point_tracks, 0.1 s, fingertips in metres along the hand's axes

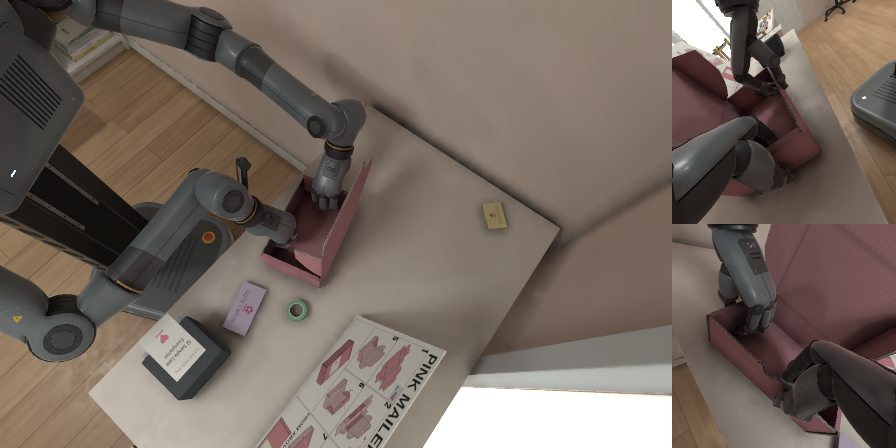R -133 15 894, -16 26 95, 95 31 7, 0, tips 17 37 123, 24 52 125, 6 51 125, -13 48 121. L -26 -78 961, 2 29 96, 32 -91 27, 7, tips 15 -39 123, 25 -62 123, 6 -65 123, -14 -66 121. Base. Camera 878, 1 -38 -92
0: (279.3, 215.0, 0.780)
1: (274.1, 228.3, 0.894)
2: (282.4, 230.9, 0.895)
3 thumb: (0.017, 0.037, 0.123)
4 index: (0.024, 0.052, 0.125)
5 middle: (0.006, 0.051, 0.125)
6 ring: (-0.013, 0.048, 0.121)
10: (322.0, 172.0, 0.847)
11: (326.3, 187.2, 0.965)
12: (322.7, 196.9, 0.958)
13 thumb: (0.015, -0.039, 0.123)
14 index: (0.025, -0.062, 0.123)
15 middle: (0.006, -0.065, 0.123)
16 ring: (-0.014, -0.066, 0.121)
base: (0.000, 0.000, 0.000)

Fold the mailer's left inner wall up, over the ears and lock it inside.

0: (279.8, 214.9, 0.785)
1: (274.3, 228.0, 0.898)
2: (282.5, 230.5, 0.900)
3 thumb: (0.021, 0.067, 0.110)
4 index: (0.022, 0.030, 0.114)
5 middle: (0.006, 0.049, 0.124)
6 ring: (-0.013, 0.047, 0.120)
10: (321.9, 173.1, 0.847)
11: (326.4, 187.7, 0.966)
12: (322.4, 198.4, 0.958)
13 thumb: (0.016, -0.039, 0.122)
14 index: (0.025, -0.066, 0.123)
15 middle: (0.006, -0.069, 0.123)
16 ring: (-0.014, -0.069, 0.121)
